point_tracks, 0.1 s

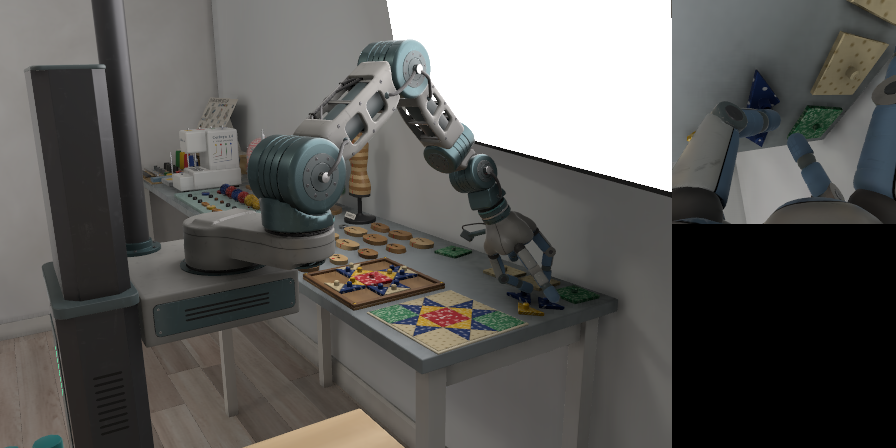R 407 115 1228, 54 82 21, 84 -52 -12, 17, tips 0 -18 158, 124 0 139, 0 18 158, -124 0 139. Base. Camera 465, -3 -97 -24
0: (506.2, 231.6, 1.203)
1: (526.0, 284.0, 1.230)
2: (542.2, 274.7, 1.226)
3: (0.000, -0.018, 0.158)
4: (0.124, 0.000, 0.139)
5: (0.000, 0.018, 0.158)
6: (-0.124, 0.000, 0.139)
base: (0.000, 0.000, 0.000)

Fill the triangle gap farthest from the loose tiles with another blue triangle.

0: (501.2, 232.2, 1.210)
1: (521.5, 284.2, 1.237)
2: (537.5, 274.7, 1.232)
4: (0.124, 0.000, 0.138)
6: (-0.123, 0.000, 0.139)
base: (0.000, 0.000, 0.001)
